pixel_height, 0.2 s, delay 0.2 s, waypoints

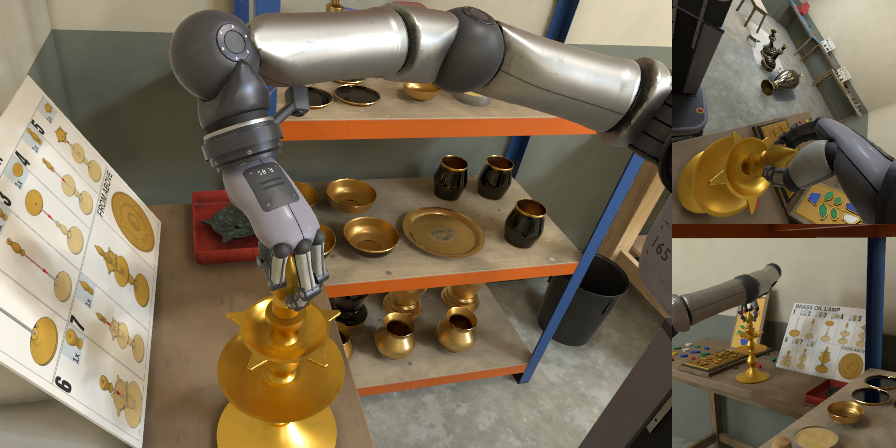R -10 333 353, 0 100 1, 63 1 -78, 26, tips 13 20 104, 20 59 105, 5 58 105, -9 34 53. Base. Camera 578, 6 60 80, 99 -10 0

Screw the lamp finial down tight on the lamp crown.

R286280246500573501486t501514496i499493498m500493498r500500497 B500501500
